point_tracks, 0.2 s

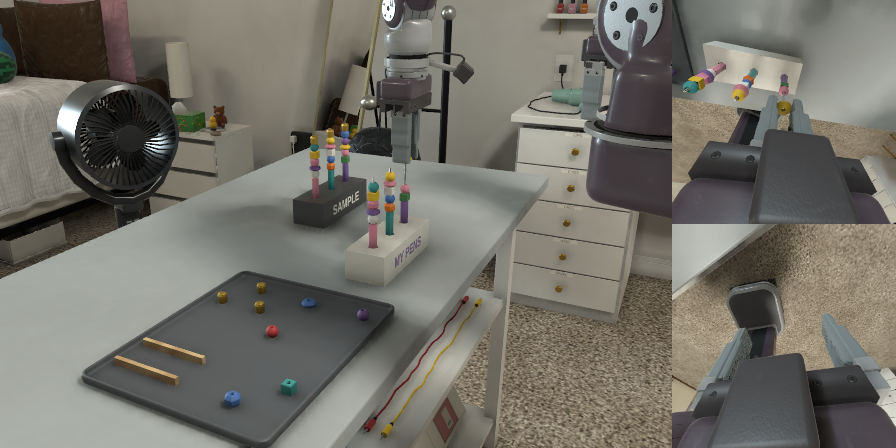R 463 -199 1104, 2 94 35, 72 -25 65, 94. L 111 -113 1032, 1 94 35, 48 -31 82, 19. Base. Camera 1206, -1 -94 -35
0: (613.1, 35.3, 1.062)
1: (588.2, 112.2, 1.068)
2: (618.0, 103.2, 1.141)
10: (406.0, 77.2, 0.991)
11: (408.8, 150.2, 1.048)
12: (399.3, 155.6, 1.016)
base: (0.000, 0.000, 0.000)

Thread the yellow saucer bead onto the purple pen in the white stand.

0: (612.9, 35.3, 1.063)
1: (588.1, 112.2, 1.068)
2: (617.9, 103.2, 1.141)
10: (405.7, 87.6, 0.996)
11: (408.2, 159.8, 1.052)
12: (399.4, 165.1, 1.023)
